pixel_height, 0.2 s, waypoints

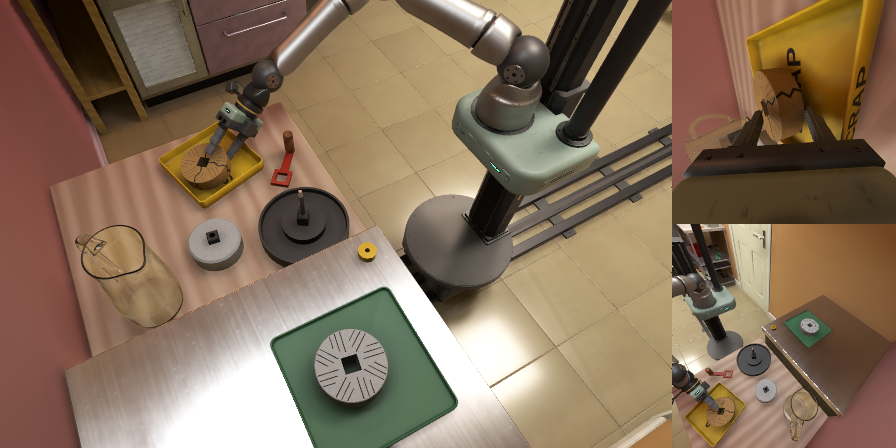R -297 894 787, -58 62 -54, 45 79 42, 61. Base. Camera 944, 0 84 54, 100 0 0

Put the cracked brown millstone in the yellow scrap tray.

R221152046503500497499 B500500500
